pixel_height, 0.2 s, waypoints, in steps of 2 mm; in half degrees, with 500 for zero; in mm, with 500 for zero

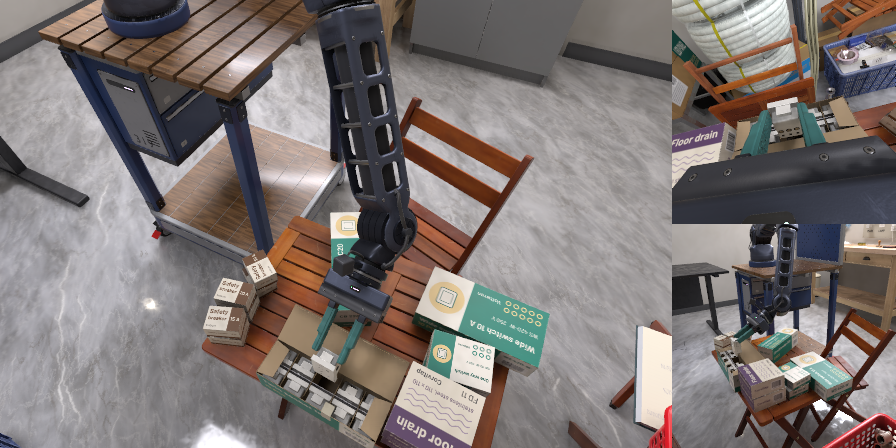R -7 649 239, -43 46 -78, -87 3 49, 36. Camera 1331, 0 79 61, 100 0 0

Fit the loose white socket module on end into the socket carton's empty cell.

R331355335500498503464
